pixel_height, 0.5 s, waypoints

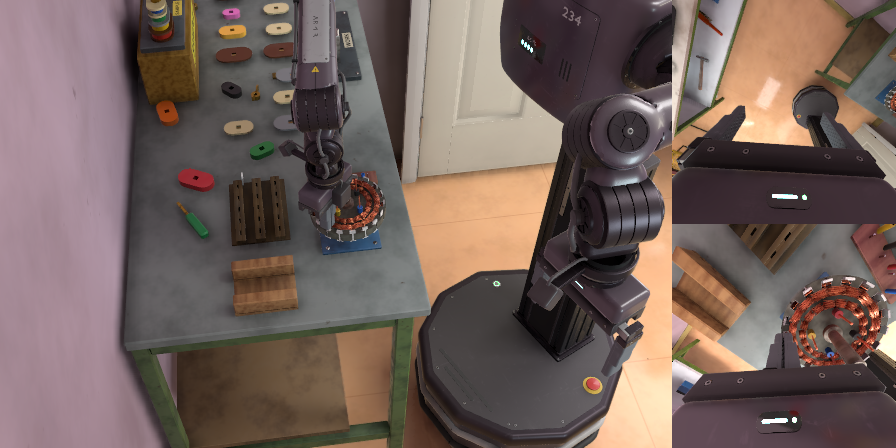R -47 1166 994, 0 100 0, 54 0 84, 1. L 259 801 513, 0 100 0, -53 0 85, 110. Base. Camera 1269, -2 76 65, 100 3 0

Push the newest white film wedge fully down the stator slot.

R326218107500500500509 L574327468500500500500 B500500500
